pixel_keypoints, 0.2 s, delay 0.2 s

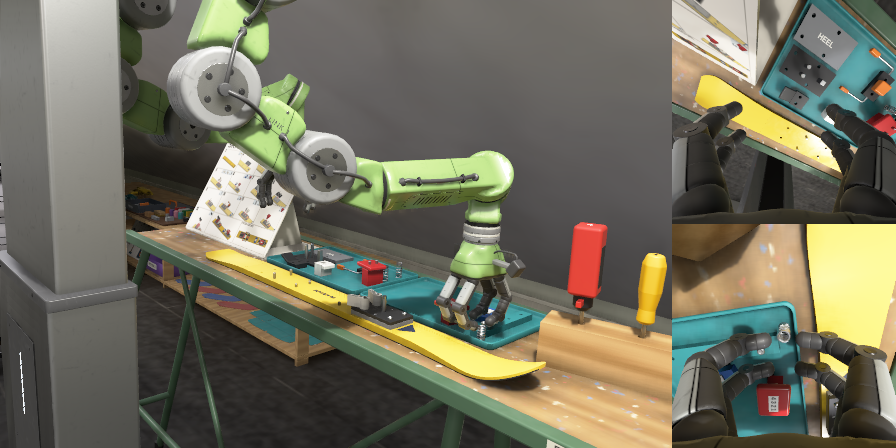R 235 174 1008, -4 98 20, -83 8 -55, 23, tips 18 -20 131, 18 20 131, -18 19 131, -18 -19 131. L -115 -49 1397, -4 98 20, 94 11 -31, 94, tips 18 55 147, 18 -55 147, -18 -55 147, -18 55 147. Base. Camera 1249, 4 -98 -20

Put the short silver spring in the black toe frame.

R641549500641648496629652504t500506500i500492500m500492500r500508500 L452392500474471499429465501t500500500i500499500m500499500r500500500 B500500500
